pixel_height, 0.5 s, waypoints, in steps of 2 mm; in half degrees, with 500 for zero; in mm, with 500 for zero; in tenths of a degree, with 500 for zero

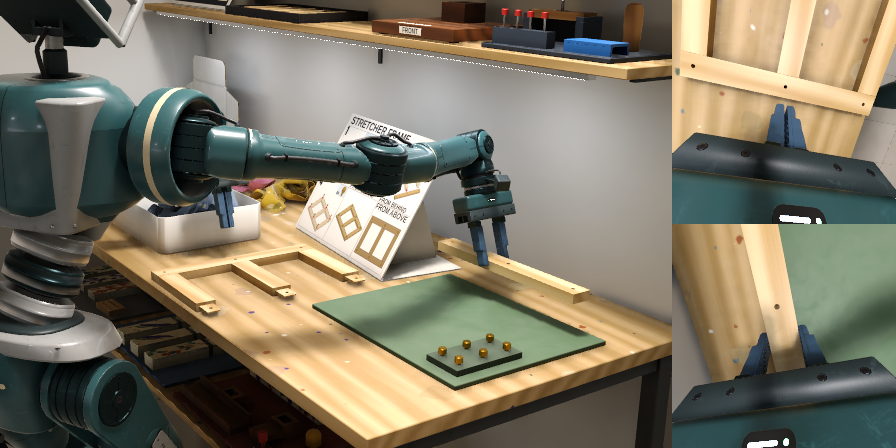R 298 558 1716, 19 94 -28, -83 0 -56, 40. L -223 557 1937, 16 95 -26, -85 0 -53, 2. Base. Camera 1445, 0 28 96, 100 -1 0

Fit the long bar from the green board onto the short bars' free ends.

R492255445500500500482 L226221444500500500504 B499501490
